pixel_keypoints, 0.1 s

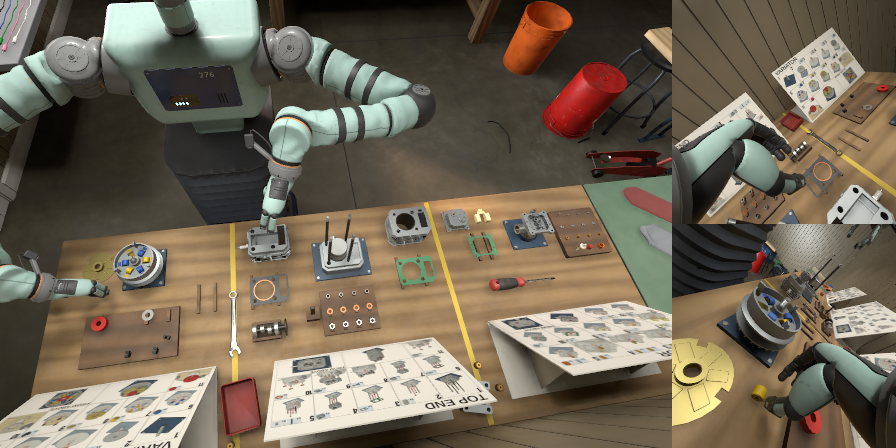R -620 180 912, -4 41 91, 100 -2 6, 14, tips 12 21 104, 13 59 105, 6 36 62. L -150 -16 767, -30 41 86, 3 -90 44, 30, tips 13 -18 105, 18 -61 105, 4 -60 105. Base. Camera 965, 5 -44 -89

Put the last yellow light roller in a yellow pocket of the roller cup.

R233580503256603500269600501t500500500i500499500m500500500 L439447500432471502429505498t500500500i500500500m500499500 B500500500
